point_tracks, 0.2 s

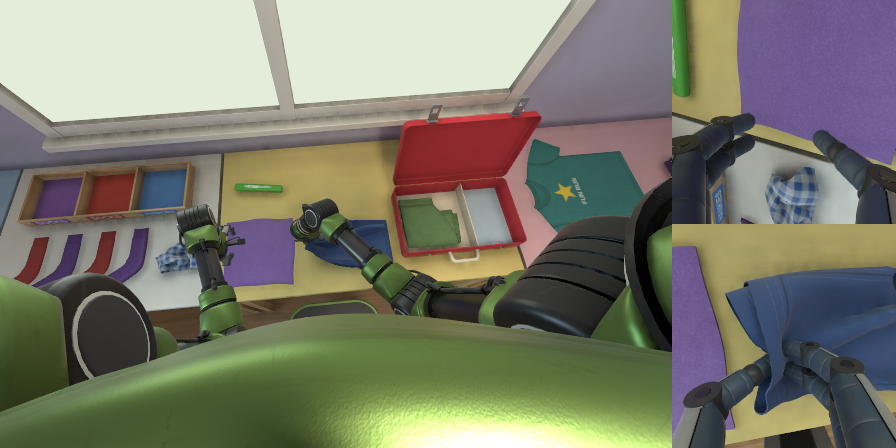R -80 53 981, 13 31 94, 98 -16 -9, 1, tips 0 -13 142, 12 5 146, -12 5 146. L -353 67 936, -3 2 100, 9 100 -2, 54, tips 0 36 145, 12 -35 146, -12 -35 147. Base. Head -6 69. Camera 1001, 0 -36 -93
0: (303.8, 228.3, 0.868)
1: (309.0, 238.6, 0.982)
2: (314.9, 237.7, 0.980)
3: (0.000, -0.013, 0.142)
4: (0.012, 0.005, 0.146)
5: (-0.012, 0.005, 0.146)
10: (214.7, 245.4, 0.816)
11: (229.8, 254.4, 0.936)
12: (228.0, 232.2, 0.937)
13: (0.000, 0.036, 0.145)
14: (0.012, -0.035, 0.146)
15: (-0.012, -0.035, 0.147)
base: (0.000, 0.000, 0.000)
head: (-0.098, 1.201)

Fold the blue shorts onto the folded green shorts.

0: (305.1, 227.1, 0.854)
1: (309.7, 237.3, 0.968)
2: (315.4, 236.4, 0.967)
3: (0.000, 0.004, 0.135)
4: (0.012, -0.011, 0.137)
5: (-0.012, -0.011, 0.137)
10: (214.7, 245.4, 0.817)
11: (229.9, 254.4, 0.936)
12: (228.0, 232.1, 0.937)
head: (-0.096, 1.200)
